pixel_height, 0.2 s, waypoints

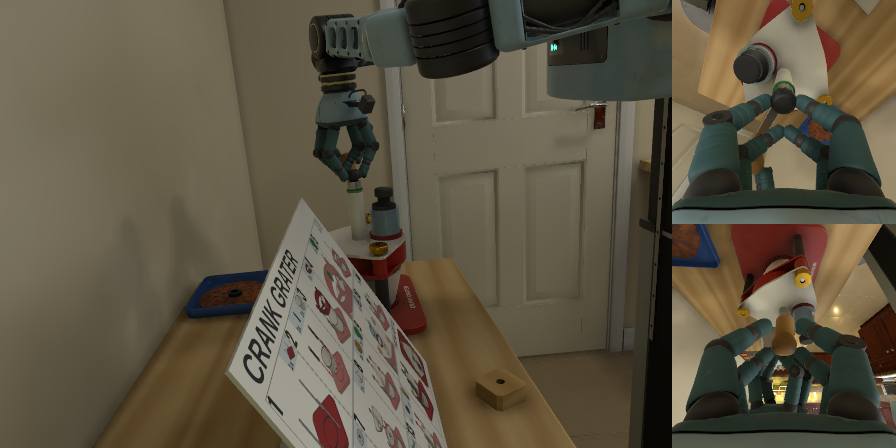R 6 142 980, 4 85 -53, 100 0 7, 23, tips 18 -20 131, 19 20 131, -19 20 131, -19 -21 131. L 3 157 890, 0 100 0, -86 0 -51, 21, tips 18 18 131, 19 -19 131, -19 -6 127, -19 6 127. Base. Camera 414, -3 27 96, 99 10 0

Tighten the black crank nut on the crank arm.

R346153272500500500501t500500500i500500500m500500500r500500500 L353168257500581500485t500487496i500520491m500507496r500493496 B500500500
